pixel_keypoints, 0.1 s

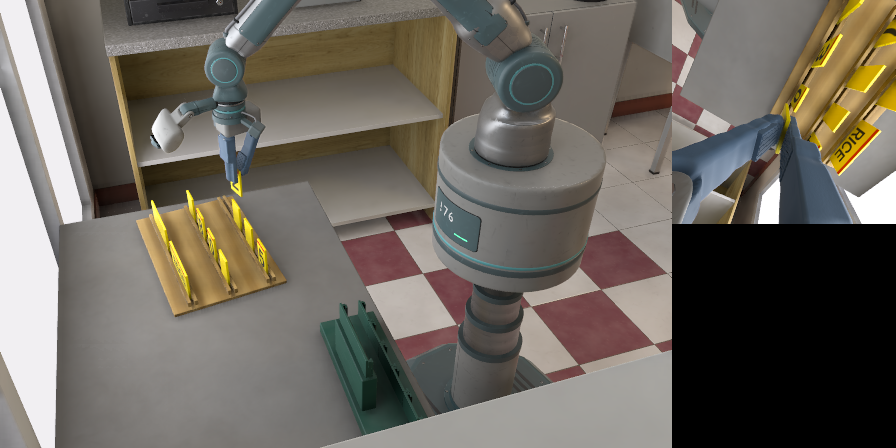R -213 -104 1419, -2 81 59, -80 34 -50, 3. Camera 862, -1 -81 -58

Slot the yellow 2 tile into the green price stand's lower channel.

R418365471421440471416445471
